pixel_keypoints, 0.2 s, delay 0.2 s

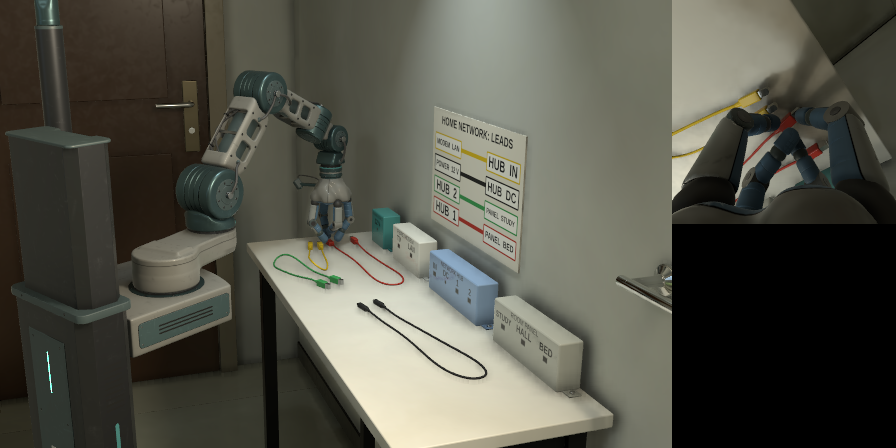R -11 31 2203, 1 97 24, 93 -10 35, 17, tips 0 -20 157, 33 0 158, 0 16 158, 12 0 137. Base. Camera 666, 0 -96 -28

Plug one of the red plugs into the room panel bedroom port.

R496456496490521502500519501i499500499m500500500r500500500 B500500500
